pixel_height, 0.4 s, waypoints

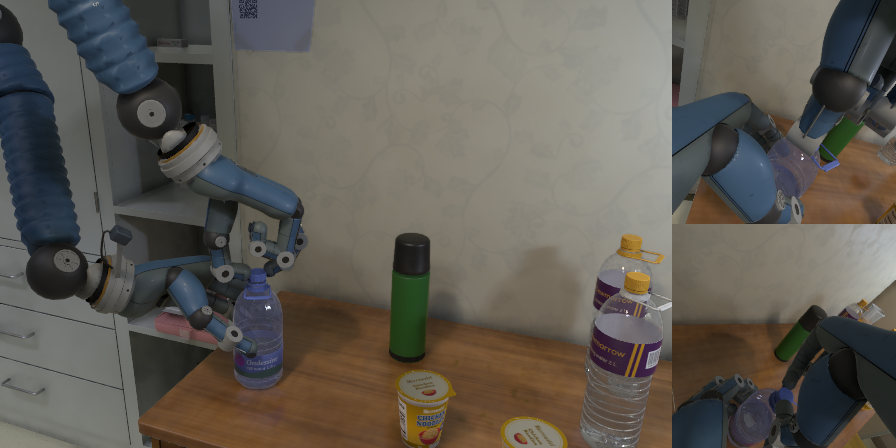R -120 394 865, 0 100 0, 93 0 36, 8, tips 29 50 175, 32 97 178, 11 72 102, -19 68 90. L -129 488 870, 80 57 -19, -23 0 -97, 72, tips 26 -26 198, 37 -124 200, 7 -124 200, -22 -118 194. Camera 583, 0 33 94, 100 -1 0

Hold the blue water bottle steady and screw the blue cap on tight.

R257279186500520500492t501506499i501494498m500500500r500500500 L255328095500500500485t500491499i500504499m500505500r500500500
